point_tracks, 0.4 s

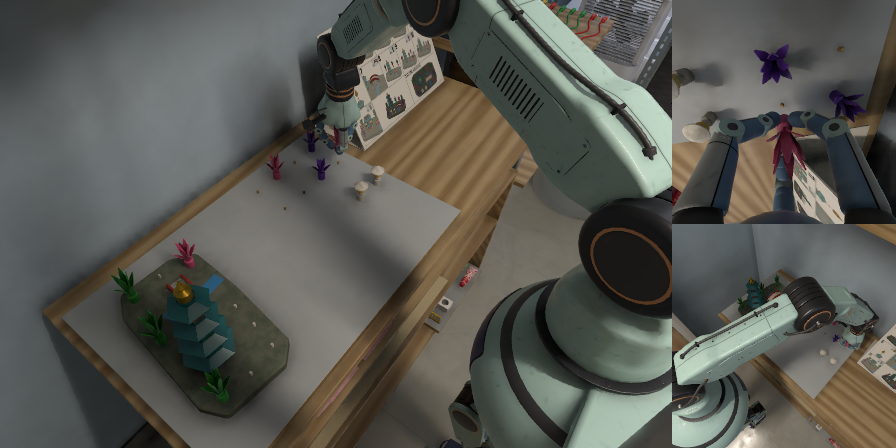R 5 -187 1080, -2 59 81, -23 -79 57, 12, tips 0 -13 146, 12 7 146, -13 8 146. Base. Camera 1516, 0 -66 -75
0: (338.4, 103.8, 0.983)
1: (338.7, 149.0, 1.071)
2: (335.5, 139.7, 1.089)
3: (0.000, -0.013, 0.146)
4: (0.012, 0.007, 0.146)
5: (-0.013, 0.008, 0.146)
base: (0.000, 0.000, 0.000)

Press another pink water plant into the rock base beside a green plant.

0: (337.8, 66.7, 0.879)
1: (337.5, 118.5, 0.970)
2: (335.4, 112.5, 0.981)
3: (0.000, -0.001, 0.140)
4: (-0.004, -0.002, 0.137)
5: (0.002, -0.001, 0.137)
